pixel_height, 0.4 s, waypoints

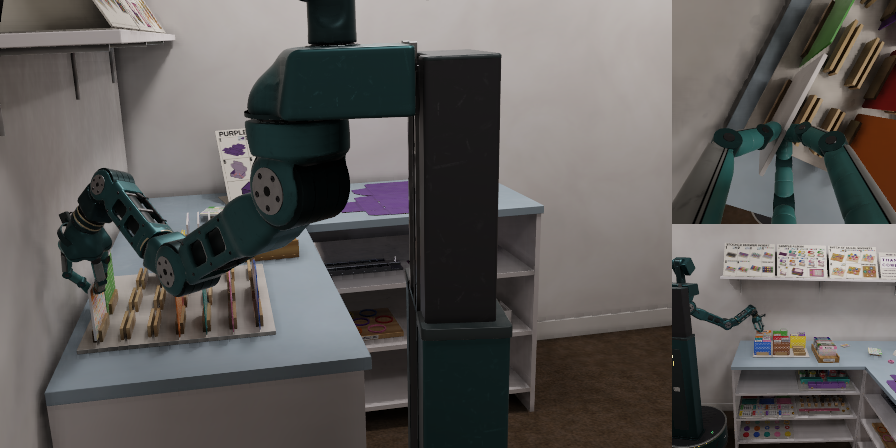R -509 479 1375, -5 94 34, 99 0 16, 0, tips 0 -12 152, 6 3 151, -6 3 150. Base. Camera 603, -1 26 97, 100 4 0

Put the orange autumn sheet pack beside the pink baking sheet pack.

R093225248500502500528t500528482i472483475m526485478 B500500500
